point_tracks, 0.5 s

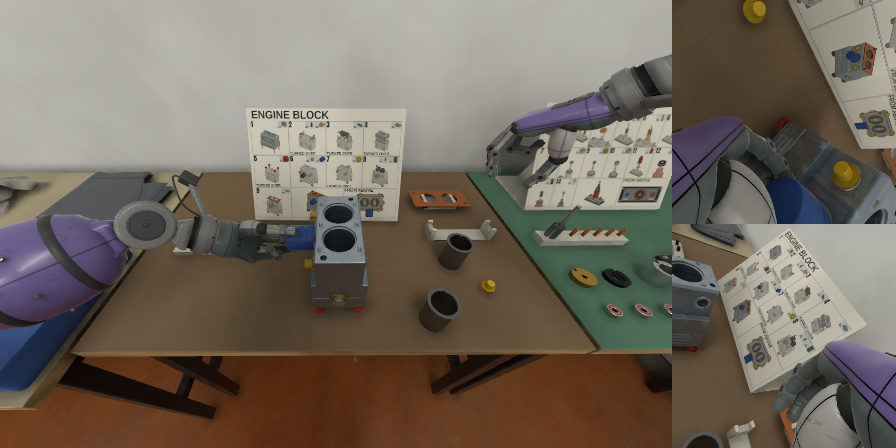R 317 -89 403, 0 71 70, -71 -50 50, 38, tips 15 20 124, 24 73 125, 6 74 125, -10 40 66. L -81 27 435, 100 -1 2, 2 -40 -92, 42, tips 16 -18 124, 24 -74 125, 6 -75 125, -10 -41 58. Base. Head 0 45. Camera 1265, 0 -71 -71
0: (557.8, 100.8, 0.319)
1: (529.7, 180.2, 0.389)
2: (494.0, 167.6, 0.418)
3: (0.015, 0.020, 0.124)
4: (0.024, 0.073, 0.125)
5: (0.006, 0.074, 0.125)
6: (-0.010, 0.040, 0.066)
10: (230.8, 237.6, 0.432)
11: (290.7, 231.0, 0.406)
12: (295.6, 242.0, 0.463)
13: (0.016, -0.018, 0.124)
14: (0.024, -0.074, 0.125)
15: (0.006, -0.075, 0.125)
16: (-0.010, -0.041, 0.058)
base: (0.000, 0.000, 0.000)
head: (0.000, 0.785)

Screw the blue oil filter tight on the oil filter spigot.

0: (557.4, 100.9, 0.319)
1: (529.7, 180.3, 0.389)
2: (493.7, 167.7, 0.418)
4: (0.024, 0.072, 0.125)
5: (0.006, 0.073, 0.125)
10: (231.7, 238.5, 0.433)
11: (292.0, 243.6, 0.413)
12: (295.6, 231.8, 0.455)
13: (0.014, -0.031, 0.122)
14: (0.023, -0.069, 0.124)
15: (0.006, -0.067, 0.123)
16: (-0.010, -0.042, 0.056)
head: (0.000, 0.783)
